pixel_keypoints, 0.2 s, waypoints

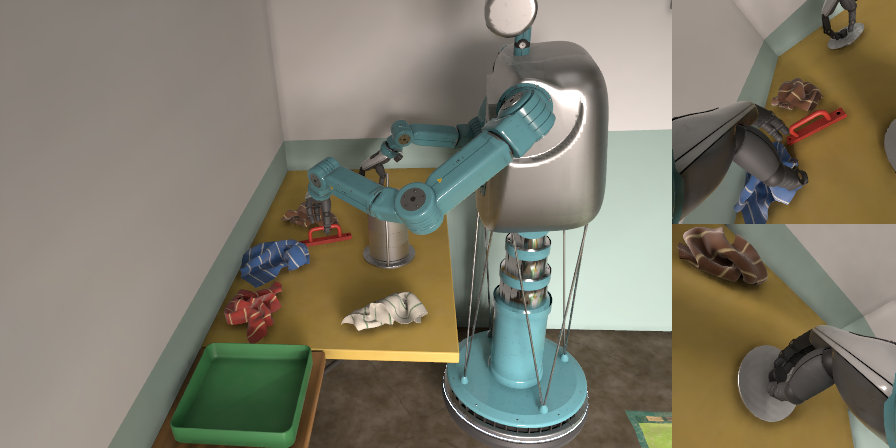R 128 -126 1936, 8 87 49, -96 -6 26, 23, tips 15 26 124, 24 64 125, 6 65 125. L -43 -1 1567, 8 87 48, 44 41 -80, 62, tips 15 -8 125, 23 -85 126, 6 -84 126. Base. Camera 865, -8 -87 -48

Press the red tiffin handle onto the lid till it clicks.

R534397500541445501531444499t500504500i500496500m500496500 L481435529488500530481484525t500491500i500503500m500505500 B500500500
